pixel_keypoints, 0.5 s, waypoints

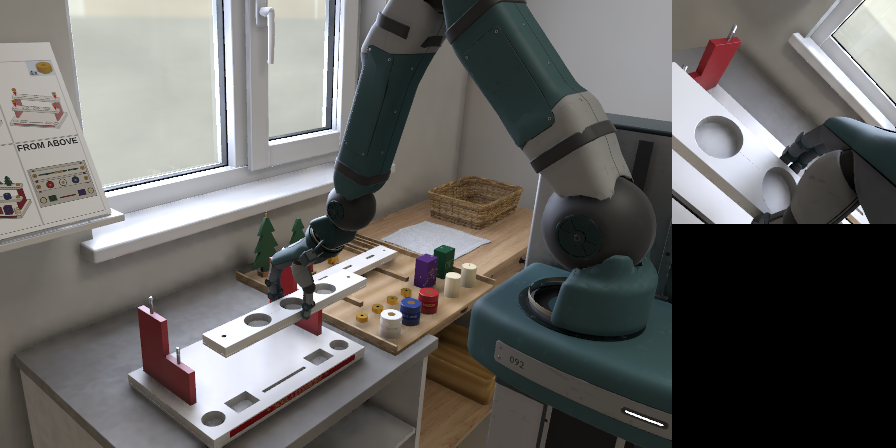R -77 141 1023, -3 94 35, -75 -25 61, 52, tips 15 13 124, 21 80 126, 5 80 125. Base. Camera 1439, 3 -94 -35

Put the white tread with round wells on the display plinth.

R456523501467627505444610496t501526495i499485498m499490498 B538500499
